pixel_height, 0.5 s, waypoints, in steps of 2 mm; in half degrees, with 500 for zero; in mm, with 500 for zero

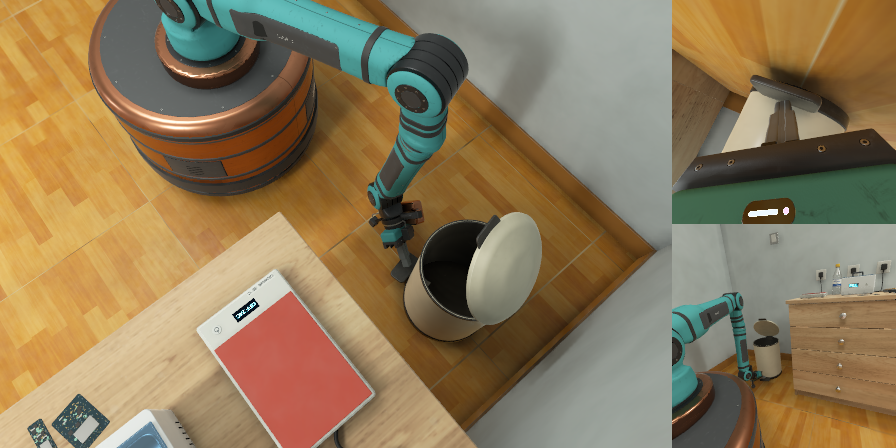R 197 1438 437, 31 59 -74, 53 54 65, 0. Camera 1491, -1 93 36, 100 1 0

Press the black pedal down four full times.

R406260031499500501501
